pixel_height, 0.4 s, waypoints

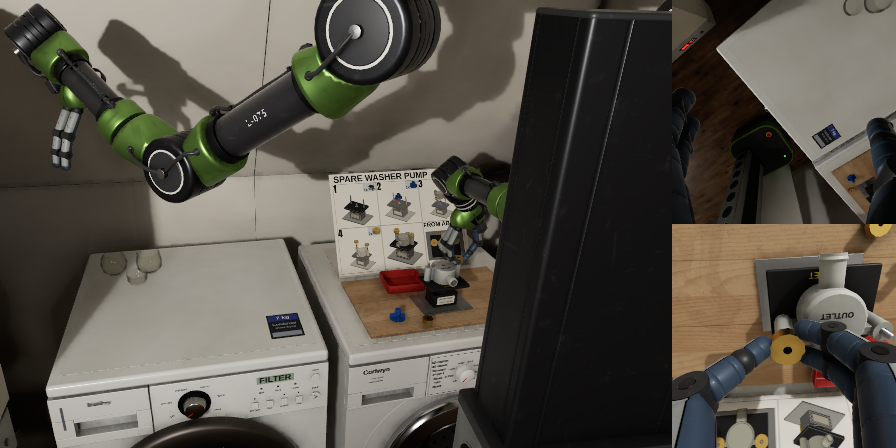R 343 637 1275, -7 100 -3, -94 -7 -34, 17, tips 0 -17 145, 12 16 146, -12 18 146. L -464 305 1036, -3 99 10, 45 -7 89, 126, tips 0 75 145, 12 -74 147, -12 -74 147. Base. Camera 772, 1 40 92, 100 -3 0

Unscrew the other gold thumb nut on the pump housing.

R459255136502398499485t500511496i500493497m500491497 L092148467 B500500500
